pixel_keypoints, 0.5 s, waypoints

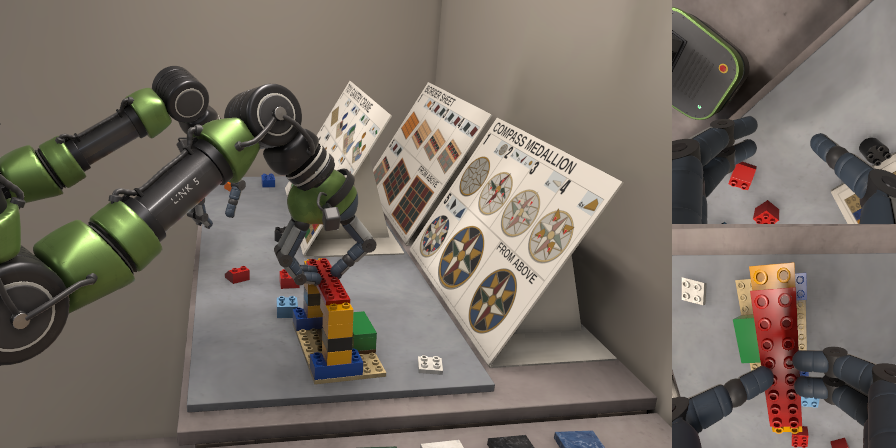R -15 75 889, 2 94 35, -97 11 -23, 15, tips 0 -17 128, 12 15 129, -12 15 129. L -216 -18 1209, -3 94 34, 60 -25 76, 47, tips 0 32 145, 12 -32 146, -12 -32 146. Base. Camera 495, 3 -94 -34

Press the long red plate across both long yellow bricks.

R488454501496581498481584502t500508498i500495499m500496499 L380388501396477502367491499t500500500i500500500m500500500 B500500500
